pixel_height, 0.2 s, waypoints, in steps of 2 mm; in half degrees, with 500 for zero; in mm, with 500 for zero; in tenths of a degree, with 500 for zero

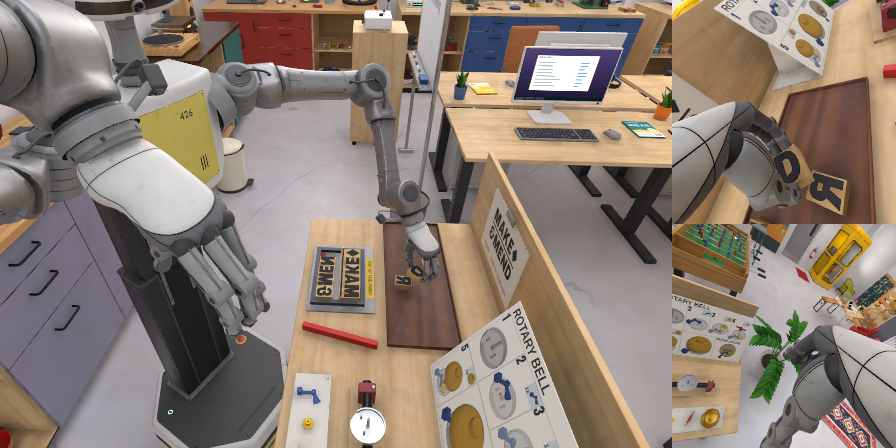R -128 292 275, 0 100 0, 84 0 -54, 104, tips 9 -10 133, 25 112 135, 7 113 135, -11 113 131. L 244 834 825, 1 100 0, -58 1 82, 46, tips 13 -18 134, 25 -80 136, 7 -80 135, -11 -45 61. Base. Camera 1776, 0 62 78, 100 0 0

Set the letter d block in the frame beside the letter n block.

R207279742 L404265470500536502485t500484498i499508499m499508498r500499499 B500500500
